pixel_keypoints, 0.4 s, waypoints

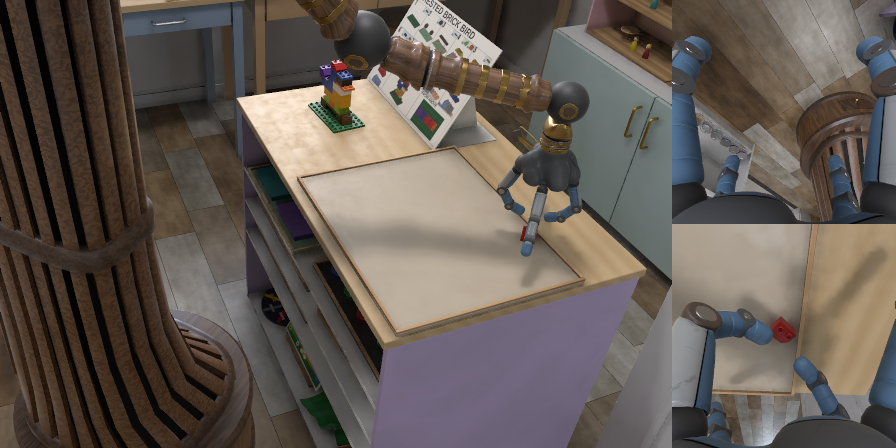R 431 -16 1569, -6 78 63, 94 25 -22, 41, tips 0 -31 163, 146 0 157, 0 30 163, -146 0 158. L -734 -250 2089, -5 78 62, 86 -28 43, 195, tips 0 110 179, 110 0 179, 0 -110 179, -110 0 179. Base. Camera 1787, 5 -78 -62

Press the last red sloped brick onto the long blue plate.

R709427502681488502712500501t500500500i500500500m500500500r501500500 L241316500 B500500500
